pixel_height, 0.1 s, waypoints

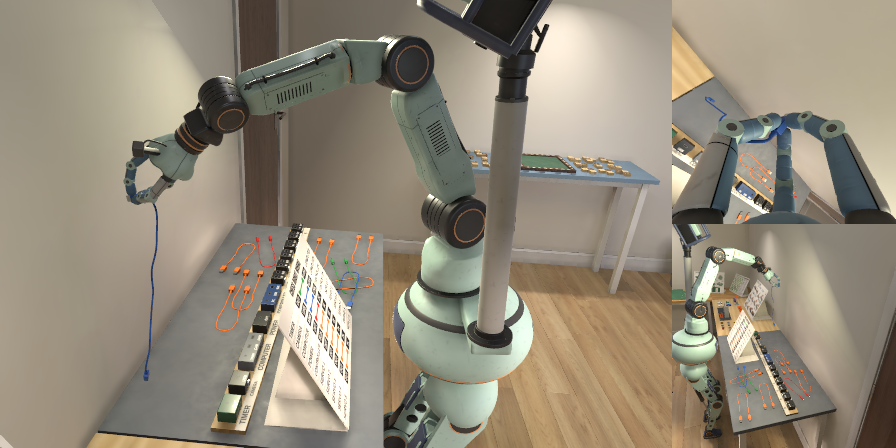R -366 354 898, -70 71 6, -28 -35 89, 8, tips 0 -13 145, 10 5 145, -10 6 145. Base. Camera 843, 2 41 91, 100 -4 0

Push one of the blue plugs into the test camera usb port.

R137193489500500500492t499504498i498499499m503496498 B500500500
